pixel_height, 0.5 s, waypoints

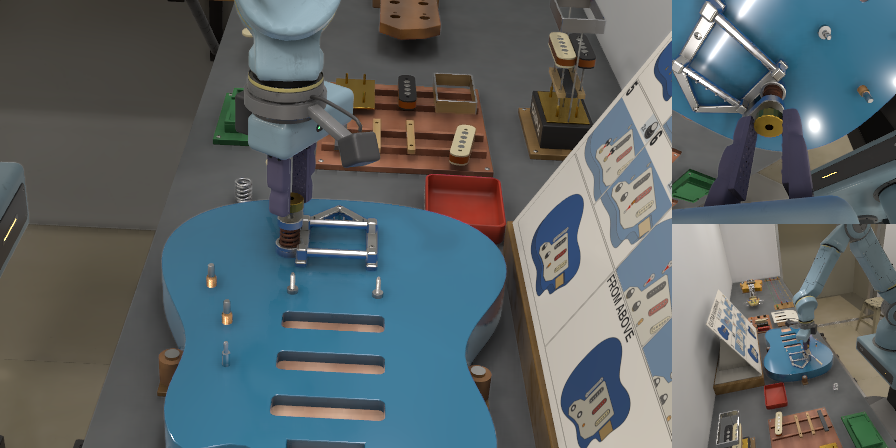R -28 480 871, 0 100 1, -56 0 -83, 22. Base. Camera 583, 2 50 87, 100 -4 0

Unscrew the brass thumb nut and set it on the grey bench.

R288172117500510500491 B500499500
